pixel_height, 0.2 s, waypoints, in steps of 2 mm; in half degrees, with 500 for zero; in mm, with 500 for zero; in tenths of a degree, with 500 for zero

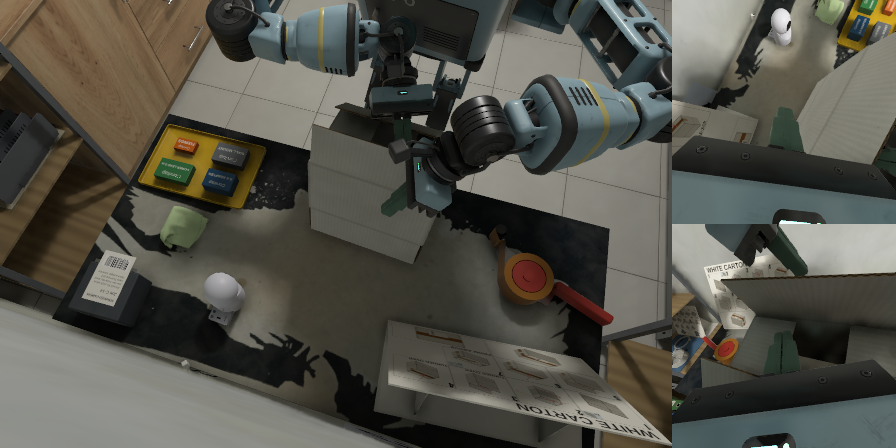R 114 686 438, 6 42 -91, -100 0 -7, 0. L 78 657 312, -52 84 -14, 6 20 98, 0. Base. Camera 1727, -2 92 40, 100 2 0

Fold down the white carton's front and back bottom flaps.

R404147518505503502505 L389207535500500500501 B500500500
